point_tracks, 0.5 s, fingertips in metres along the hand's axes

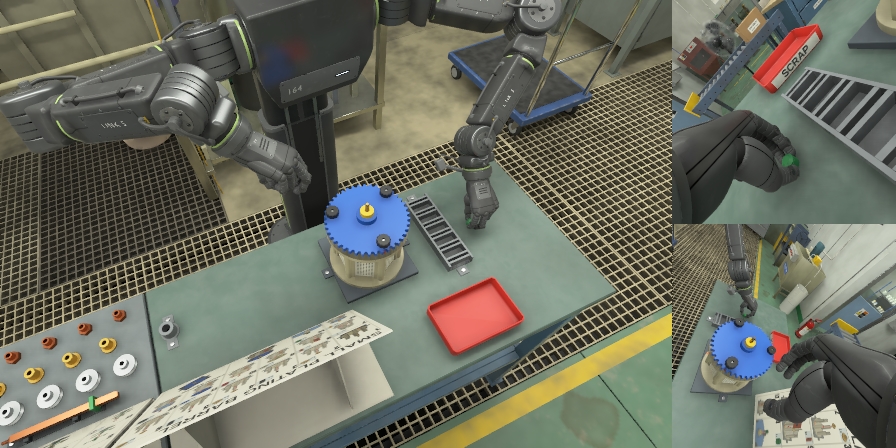R -87 -65 647, 4 55 84, 99 7 -9, 34, tips 13 16 104, 20 63 105, 6 62 105, -8 34 55, -18 33 50. L 331 -7 967, 6 57 82, -24 -79 56, 9, tips 13 -28 104, 20 -50 105, 5 -49 105, -8 -34 52, -18 -33 47. Base. Camera 824, -6 -56 -82
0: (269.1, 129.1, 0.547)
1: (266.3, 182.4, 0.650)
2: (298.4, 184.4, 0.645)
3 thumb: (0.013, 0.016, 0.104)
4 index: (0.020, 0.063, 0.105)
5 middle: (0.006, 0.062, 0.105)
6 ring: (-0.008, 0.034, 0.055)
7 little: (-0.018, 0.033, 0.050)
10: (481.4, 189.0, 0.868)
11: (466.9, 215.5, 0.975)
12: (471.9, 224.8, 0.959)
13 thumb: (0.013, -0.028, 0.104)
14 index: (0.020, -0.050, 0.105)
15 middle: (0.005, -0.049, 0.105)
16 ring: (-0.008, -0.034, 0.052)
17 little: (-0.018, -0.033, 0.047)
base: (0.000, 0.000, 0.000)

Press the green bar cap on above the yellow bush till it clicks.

0: (269.2, 129.1, 0.547)
1: (266.3, 182.5, 0.650)
2: (298.4, 184.4, 0.645)
3 thumb: (0.013, 0.016, 0.105)
7 little: (-0.017, 0.033, 0.050)
10: (481.3, 189.1, 0.868)
11: (467.5, 217.0, 0.972)
12: (471.0, 223.4, 0.961)
13 thumb: (0.013, -0.035, 0.102)
14 index: (0.019, -0.047, 0.105)
15 middle: (0.005, -0.047, 0.104)
16 ring: (-0.008, -0.034, 0.050)
17 little: (-0.017, -0.034, 0.044)
